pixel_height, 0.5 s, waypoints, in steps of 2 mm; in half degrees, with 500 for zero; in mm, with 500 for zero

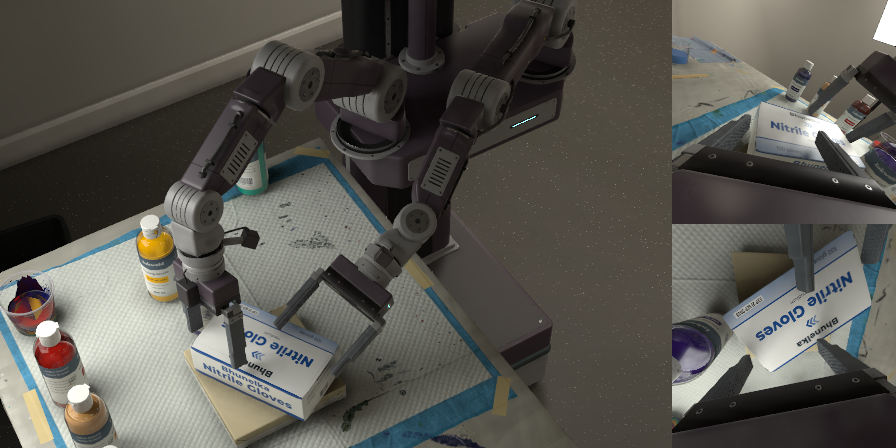R -254 1433 1072, 2 98 -21, 65 -17 -74, 110. L -105 1436 1061, -67 33 -67, -74 -21 64, 110. Camera 2306, -3 74 68, 100 4 0

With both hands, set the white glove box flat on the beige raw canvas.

R201300479500500500500 L328311468500500500501
